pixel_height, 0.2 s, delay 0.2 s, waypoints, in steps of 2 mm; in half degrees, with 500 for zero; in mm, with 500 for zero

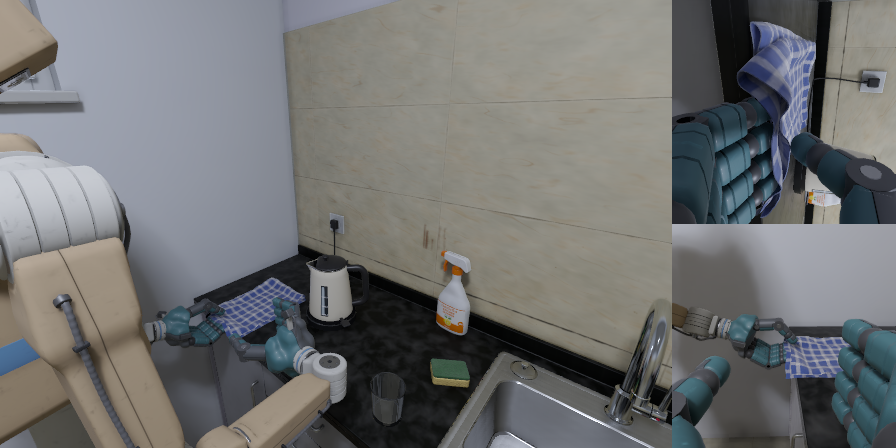R -214 540 707, -70 7 71, 71 0 70, 109, tips 0 -69 181, 43 66 184, 14 66 184, -14 66 184, -43 66 184. L -434 678 948, 66 28 70, 18 -96 21, 12, tips 0 21 180, 43 -17 183, 14 -17 183, -14 -17 183, -43 -17 183. Camera 1515, -1 34 94, 100 3 0

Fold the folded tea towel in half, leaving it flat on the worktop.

R260327488500500500501t500499500i500500500m500500500r500500500l500500500 L215317419499500501501t500500500i500500500m500499500r500499500l500500500
